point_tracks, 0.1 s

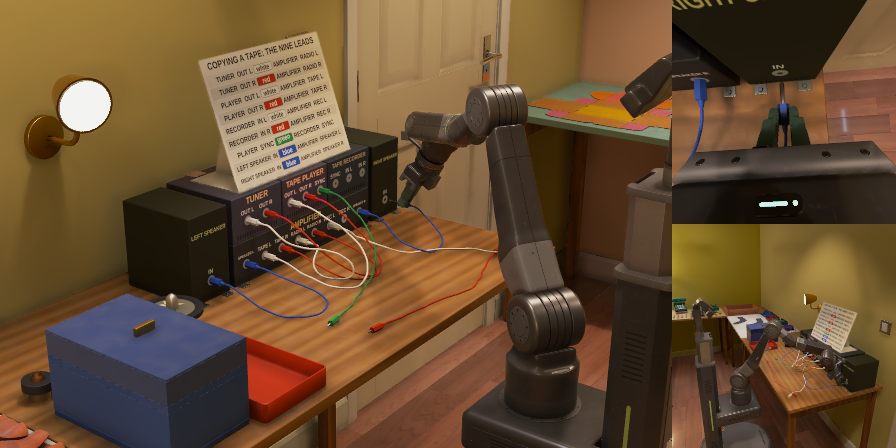R 172 -59 2646, -39 71 59, 61 -28 74, 13. Base. Camera 1738, -1 -94 -35
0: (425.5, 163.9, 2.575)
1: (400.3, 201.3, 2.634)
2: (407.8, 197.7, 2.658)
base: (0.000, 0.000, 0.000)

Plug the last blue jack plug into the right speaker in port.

0: (425.6, 163.8, 2.575)
1: (401.9, 200.5, 2.638)
2: (406.5, 198.4, 2.653)
